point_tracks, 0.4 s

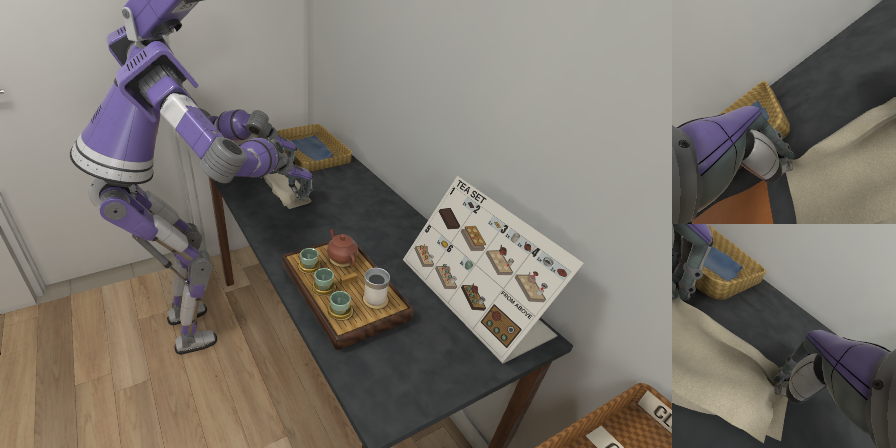R -130 -108 1588, -2 81 59, 89 -25 37, 0, tips 15 38 124, 22 49 125, 3 47 125, -12 47 121. L -193 -229 1744, -3 81 58, -89 24 -38, 0, tips 15 -38 123, 22 -48 125, 4 -45 124, -12 -47 122. Base. Camera 1636, 3 -81 -59
0: (298.4, 163.8, 1.518)
1: (296.7, 193.7, 1.585)
2: (301.8, 192.5, 1.592)
3: (0.015, 0.038, 0.124)
4: (0.022, 0.049, 0.125)
5: (0.003, 0.047, 0.125)
6: (-0.012, 0.047, 0.121)
10: (285.6, 137.6, 1.674)
11: (284.3, 165.9, 1.740)
12: (289.0, 165.0, 1.748)
13: (0.015, -0.038, 0.123)
14: (0.022, -0.048, 0.125)
15: (0.004, -0.045, 0.124)
16: (-0.012, -0.047, 0.122)
base: (0.000, 0.000, 0.000)

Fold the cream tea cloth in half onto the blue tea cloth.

0: (299.2, 158.4, 1.508)
1: (297.0, 189.0, 1.574)
2: (302.2, 187.9, 1.581)
3: (0.021, 0.078, 0.101)
4: (0.018, 0.023, 0.110)
5: (0.006, 0.035, 0.118)
10: (284.3, 133.4, 1.662)
11: (283.0, 162.1, 1.728)
12: (287.7, 161.1, 1.736)
13: (0.020, -0.074, 0.102)
14: (0.017, -0.023, 0.110)
15: (0.006, -0.035, 0.117)
